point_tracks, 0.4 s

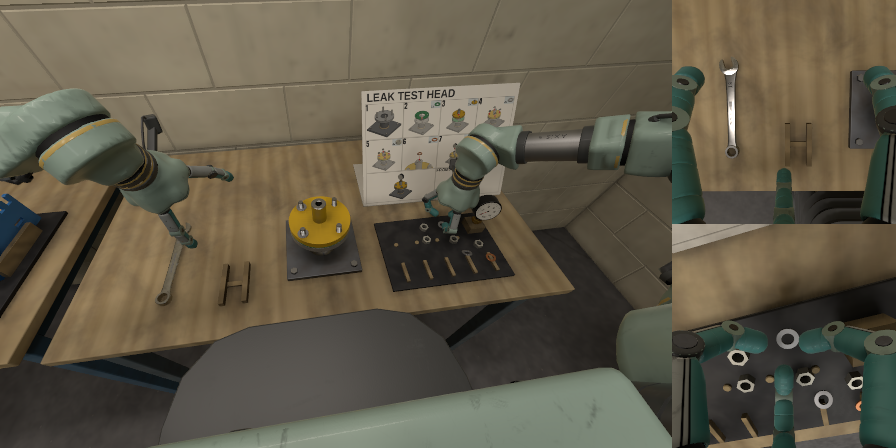R 286 -12 699, 2 55 83, 80 48 -34, 32, tips 0 -24 132, 21 11 132, -21 12 132. L -277 -45 496, -7 17 98, 80 -58 16, 142, tips 0 82 147, 71 -41 147, -71 -41 147. Base. Head -8 52. Camera 1392, 0 -62 -79
0: (458.9, 188.7, 0.599)
1: (433.2, 213.9, 0.708)
2: (451.5, 223.1, 0.690)
3: (0.000, -0.024, 0.132)
4: (0.021, 0.011, 0.132)
5: (-0.021, 0.012, 0.132)
10: (149.0, 177.4, 0.378)
11: (226.0, 175.7, 0.509)
12: (149.9, 223.9, 0.483)
13: (0.000, 0.082, 0.147)
14: (0.071, -0.041, 0.147)
15: (-0.071, -0.041, 0.147)
base: (0.000, 0.000, 0.000)
head: (-0.142, 0.900)

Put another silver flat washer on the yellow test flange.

0: (456.7, 193.2, 0.623)
1: (431.7, 219.5, 0.727)
2: (449.6, 228.6, 0.708)
4: (0.021, 0.013, 0.132)
10: (150.8, 176.8, 0.378)
11: (227.1, 175.4, 0.509)
12: (151.2, 223.3, 0.483)
15: (-0.070, -0.041, 0.146)
base: (0.000, 0.000, -0.001)
